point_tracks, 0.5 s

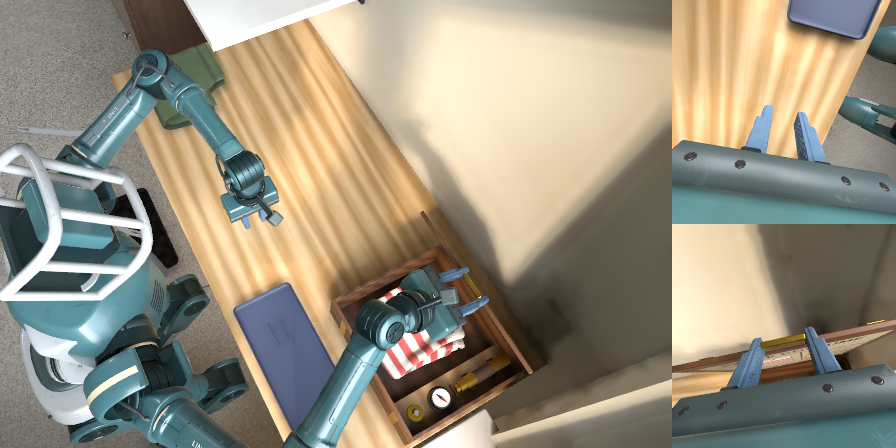R 235 110 971, 80 -21 56, 47 80 -37, 50. L -182 -10 1242, -4 44 90, -88 41 -24, 28. Base. Camera 1284, 5 -44 -90
0: (420.6, 306.3, 0.903)
1: (458.5, 269.4, 0.983)
2: (481.0, 303.4, 0.958)
10: (248.1, 192.3, 1.135)
11: (243.5, 222.9, 1.237)
12: (263.0, 214.1, 1.248)
base: (0.000, 0.000, 0.000)

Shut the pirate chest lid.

0: (397.5, 320.1, 0.905)
1: (433.5, 286.3, 0.995)
2: (454.2, 318.8, 0.970)
10: (248.1, 192.3, 1.135)
11: (243.5, 222.9, 1.237)
12: (263.0, 214.0, 1.248)
